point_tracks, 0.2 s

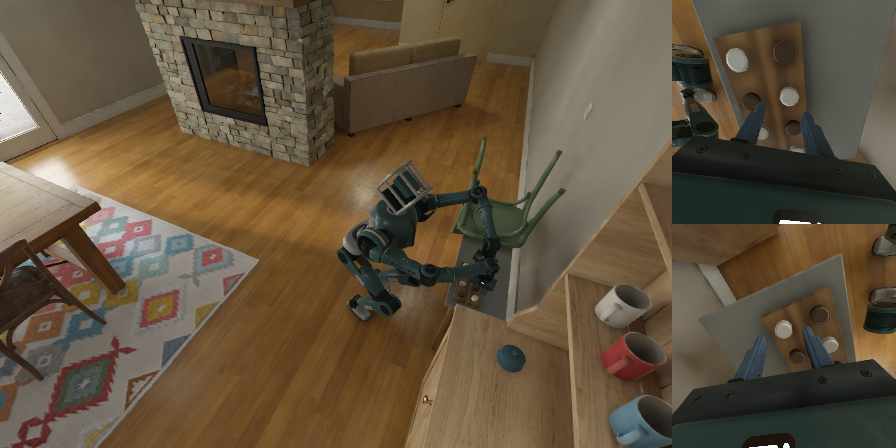R 725 350 1597, 1 73 68, -82 -39 43, 50. L 785 256 1702, 0 73 69, 70 49 -52, 50. Base. Camera 2033, 0 -73 -69
0: (483.8, 276.8, 1.516)
1: (483.3, 294.5, 1.583)
2: (469.5, 287.9, 1.612)
10: (485.9, 255.6, 1.619)
11: (484.6, 273.6, 1.684)
12: (472.7, 266.3, 1.720)
base: (0.000, 0.000, 0.000)

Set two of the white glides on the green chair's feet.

0: (483.7, 277.5, 1.522)
1: (483.1, 295.1, 1.589)
2: (469.6, 288.3, 1.620)
10: (485.9, 256.6, 1.623)
11: (484.7, 274.5, 1.688)
12: (472.6, 267.3, 1.723)
